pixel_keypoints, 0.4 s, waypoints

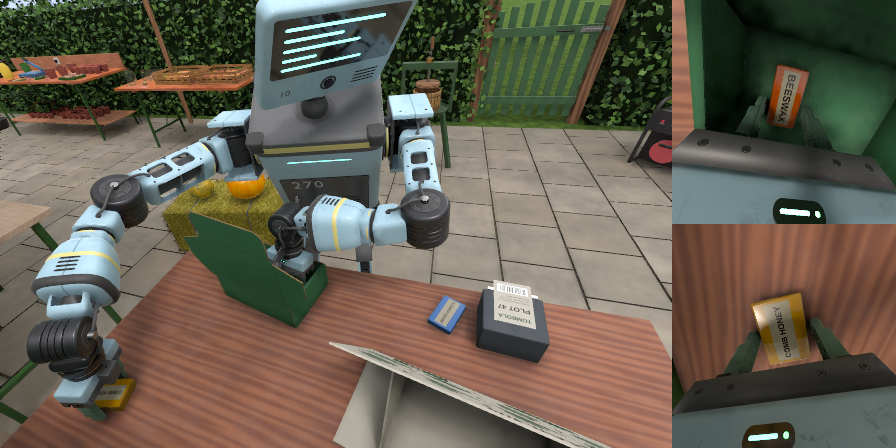R -476 357 651, -9 78 62, -1 -62 78, 72. L -116 173 827, -1 86 51, -87 -26 42, 48. Base. Camera 657, -9 -78 -62

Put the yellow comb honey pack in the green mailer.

R249702492263775503283719484 L453535492
